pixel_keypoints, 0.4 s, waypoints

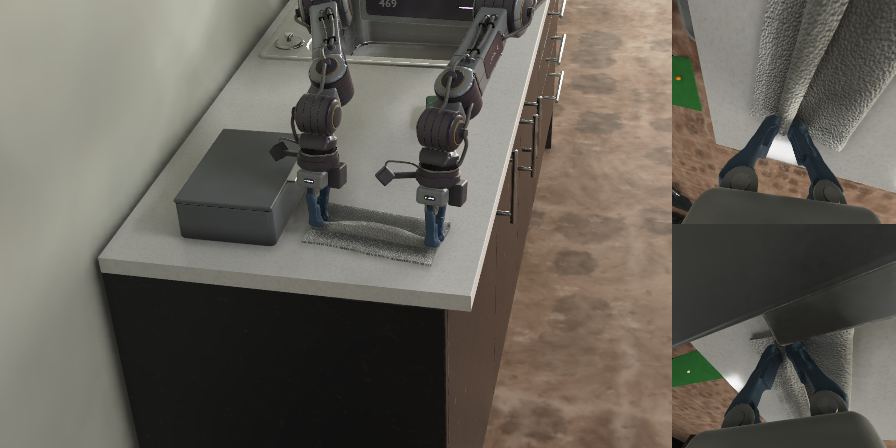R -29 -13 1866, 0 91 40, 39 -37 84, 6. L 158 19 1795, -2 93 37, 39 -33 86, 10. Base. Camera 1032, -6 -84 -54

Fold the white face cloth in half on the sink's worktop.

R480370494475479490486465498 L601395493601494497592508490 B500500500
